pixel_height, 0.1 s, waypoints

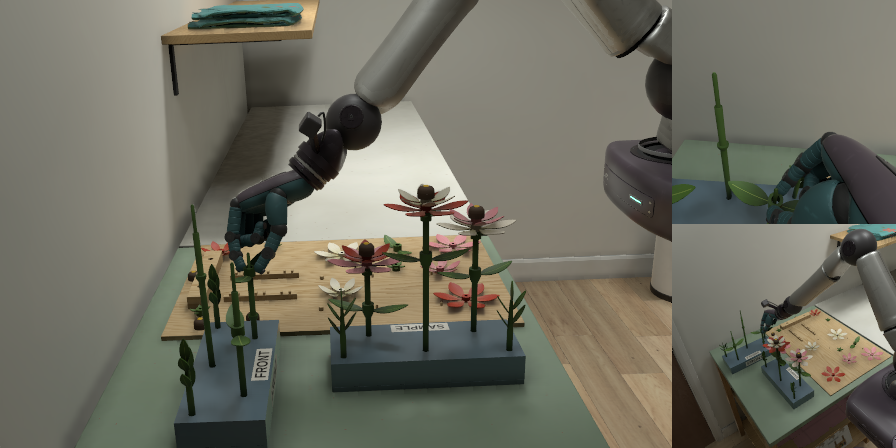R -129 381 931, -15 86 -48, -96 -2 27, 4, tips 15 34 124, 16 60 125, 7 44 67, -10 41 60, -22 40 55. Base. Camera 532, -1 33 94, 100 4 0

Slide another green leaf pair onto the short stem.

R251268143501499499497t500504499i500496499m500500499r501500500l500500499 B499500500
